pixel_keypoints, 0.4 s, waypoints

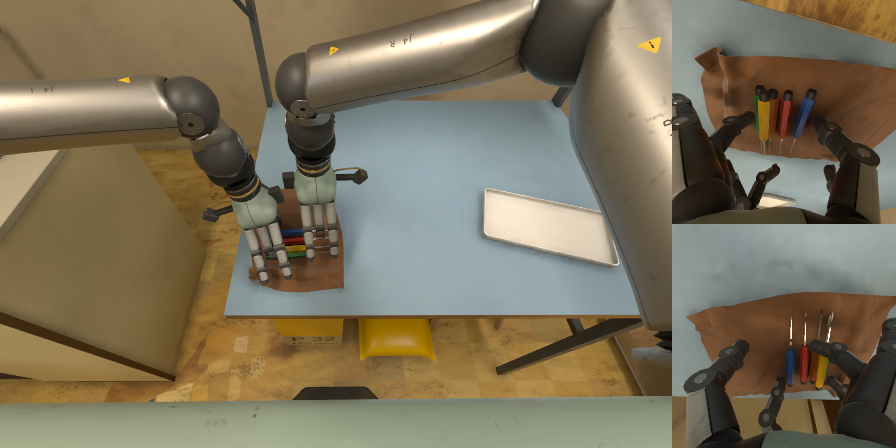R -39 -17 651, 0 58 82, 13 81 -57, 69, tips 0 -51 145, 23 102 129, 0 36 138, -23 103 129. L -123 26 640, 22 58 78, -14 -78 61, 66, tips 0 43 145, 23 -101 131, 0 -41 147, -23 -102 129. Base. Camera 575, 0 -57 -82

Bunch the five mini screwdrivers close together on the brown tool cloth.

R476429503478471491480504516t500515487i500500500m500484493r500500500 L415459492441492490441538496t500499500i500498499m500500500r500500500 B500500500
